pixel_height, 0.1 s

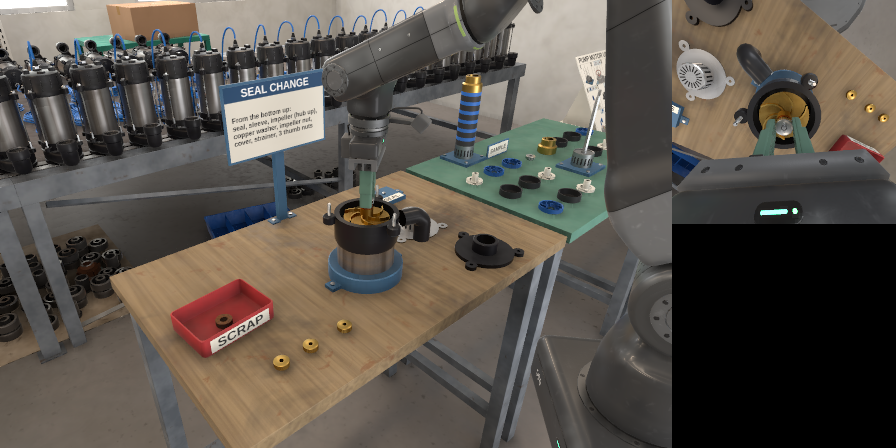R 54 372 769, 0 100 0, -22 0 -97, 23. Camera 534, 0 49 87, 100 1 0

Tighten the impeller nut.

R366196162500500500511
